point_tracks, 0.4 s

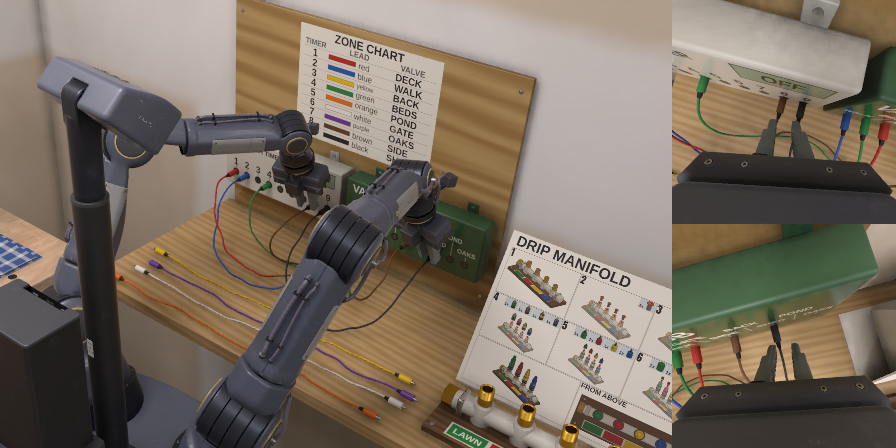R 186 60 1629, 23 63 74, 71 41 -58, 21. L -62 -47 1761, 11 58 80, 90 28 -32, 21. Base. Camera 1026, 7 -85 -52
0: (418.6, 214.4, 1.541)
1: (420.2, 248.6, 1.641)
2: (435.9, 257.3, 1.618)
10: (298.4, 165.5, 1.665)
11: (314.8, 203.6, 1.755)
12: (298.0, 198.6, 1.768)
base: (0.000, 0.000, 0.000)

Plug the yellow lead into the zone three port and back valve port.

0: (405.6, 225.3, 1.494)
1: (415.8, 262.8, 1.587)
2: (427.0, 274.0, 1.557)
10: (259.4, 161.2, 1.642)
11: (272.1, 197.2, 1.740)
12: (253.4, 194.8, 1.743)
